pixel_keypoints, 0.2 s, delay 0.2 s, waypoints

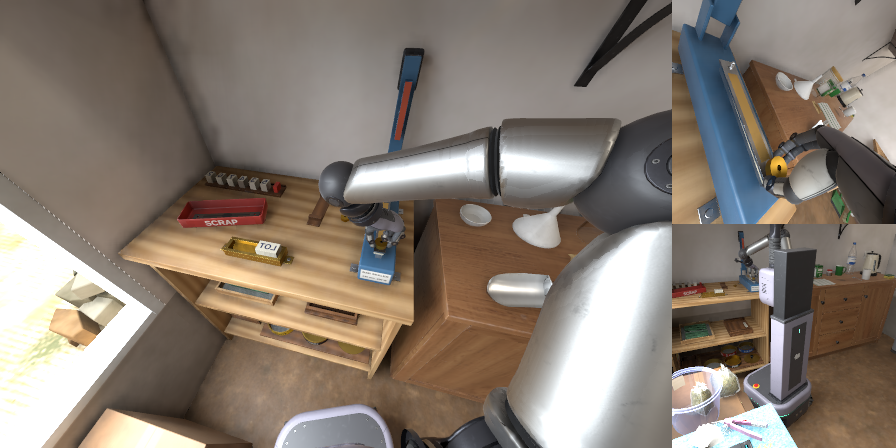R 100 40 495, -1 70 72, 98 -13 13, 21, tips 12 22 104, 20 55 105, 5 56 105, -8 36 47. Base. Head -7 46. Camera 1282, 0 -70 -72

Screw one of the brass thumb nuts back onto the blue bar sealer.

R553463500533520519555530480t500498500i500502500m500502500r500499501 B500500500 E499500
